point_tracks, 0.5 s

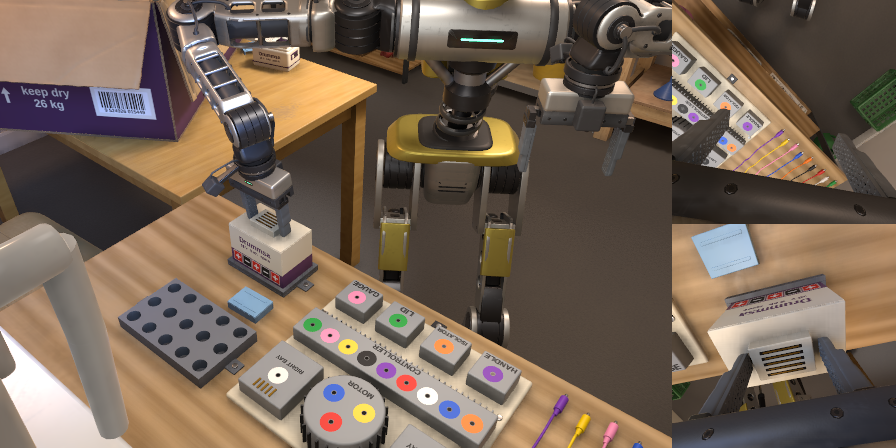R -123 -7 1113, 8 71 70, -78 -39 49, 71. L 331 -87 884, -1 79 62, 100 5 -5, 110. Base. Camera 797, 1 -79 -62
0: (256.1, 167.8, 1.029)
1: (285.9, 228.9, 1.091)
2: (249.5, 209.6, 1.135)
10: (586.5, 85.6, 0.810)
11: (610.9, 164.9, 0.881)
12: (519.0, 160.7, 0.888)
base: (0.000, 0.000, 0.000)

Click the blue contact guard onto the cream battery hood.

0: (254.6, 161.2, 1.019)
1: (285.2, 223.4, 1.081)
2: (247.9, 203.9, 1.126)
10: (586.1, 85.9, 0.811)
11: (610.6, 165.1, 0.881)
12: (518.8, 160.9, 0.888)
